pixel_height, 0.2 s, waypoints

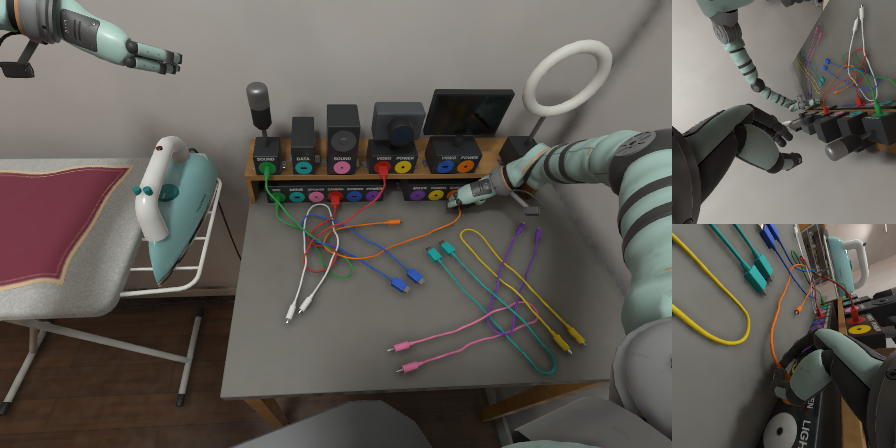R 317 591 519, -5 94 34, -99 0 -12, 0, tips 16 30 90, 16 44 92, 5 37 54. L -237 225 464, 45 53 72, -85 0 53, 20, tips 13 -23 105, 18 -55 105, 4 -56 105. Base. Head -19 46. Camera 605, 3 79 61, 100 -3 0

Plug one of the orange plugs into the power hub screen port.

R454205014500500500500t500506497i501494496m500501499 L163059380500500500501t500500500i500500500 B500500500
